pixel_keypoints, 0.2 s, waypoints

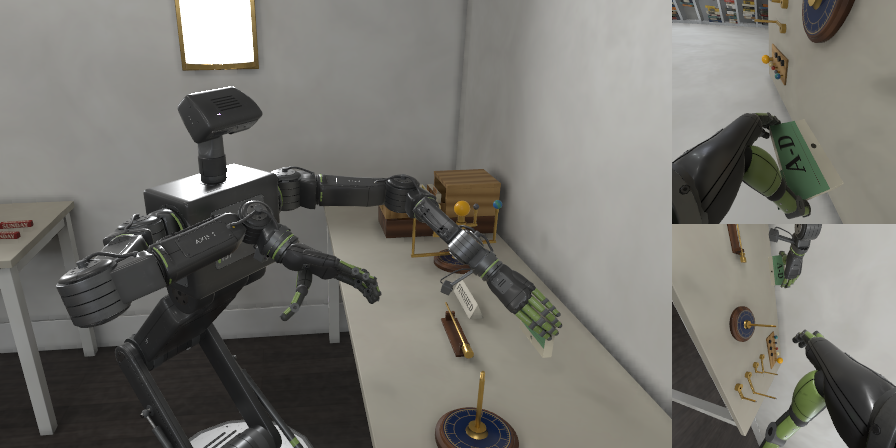R -7 162 982, 25 89 -37, 95 -15 29, 96, tips 15 -36 106, 21 129 107, 4 131 108, -12 131 105, -31 124 85. L 452 212 1238, 77 55 32, -11 -38 92, 96, tips 16 19 119, 22 -116 118, 4 -115 121, -12 -108 121, -28 -105 102. Base. Camera 803, -1 -93 -37

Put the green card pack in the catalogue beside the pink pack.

R479542500464642500525624501i500501499m500500500r500500500l500501498 L659508512692542496703576496t497488503i499512505m500512502r500500500l500500500 B500500500
